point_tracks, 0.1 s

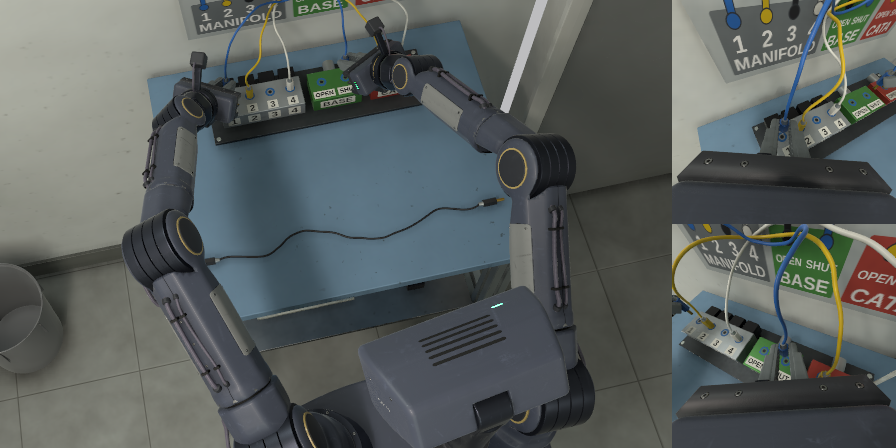R 23 -309 1706, -52 -25 82, 74 -61 28, 13. L -209 -260 1683, 23 -41 88, 95 28 -12, 13. Base. Camera 1543, 0 -40 -92
0: (382.8, 67.8, 1.608)
1: (340.9, 65.7, 1.701)
2: (353.6, 56.0, 1.711)
10: (200.5, 103.2, 1.577)
11: (232.1, 87.0, 1.681)
12: (215.4, 82.3, 1.685)
base: (0.000, 0.000, 0.000)

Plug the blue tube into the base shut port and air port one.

0: (382.6, 73.0, 1.621)
1: (343.5, 68.3, 1.716)
2: (351.2, 62.4, 1.722)
10: (201.7, 107.7, 1.590)
11: (229.7, 90.4, 1.694)
12: (219.8, 87.6, 1.697)
base: (0.000, 0.000, 0.001)
